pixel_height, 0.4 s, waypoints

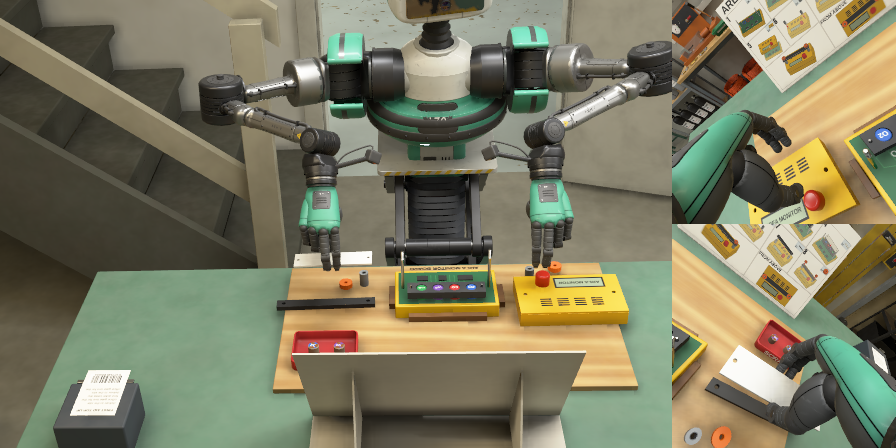R -66 1020 1529, 2 100 -2, -5 -1 -100, 37, tips 15 21 124, 23 72 125, 6 72 125, -10 41 58, -21 40 53. L 321 1010 1497, 0 100 -1, 4 1 100, 48, tips 15 -15 125, 24 -78 125, 7 -78 125, -10 -41 65, -21 -40 59. Base. Camera 1151, -3 53 85, 100 6 0

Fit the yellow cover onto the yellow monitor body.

R392242163501500500486t501517496i499491498m500492497r499501499l500501498 L569275085499501499501t500500500i500500500r500501501l500501501 B500500500
